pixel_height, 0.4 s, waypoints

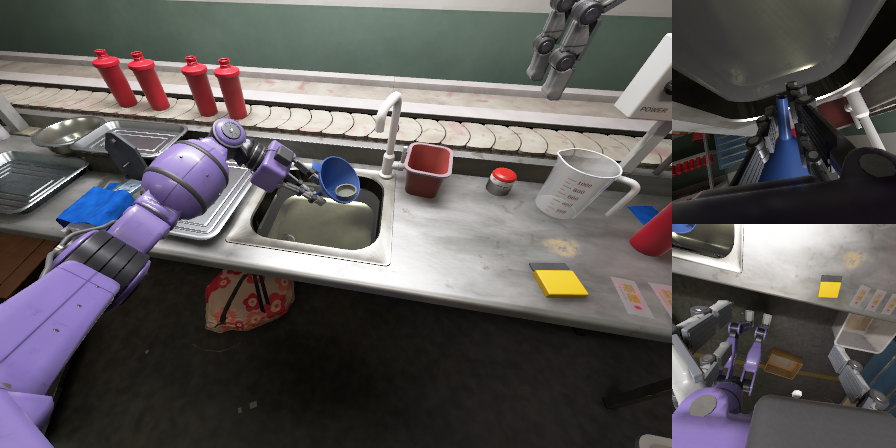R 293 116 303, 0 100 0, 98 0 -19, 128. L -44 461 537, 78 62 -2, 13 -14 98, 19. Camera 648, 0 73 69, 100 0 0

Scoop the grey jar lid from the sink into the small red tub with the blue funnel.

R611091532 L332188237487478499481
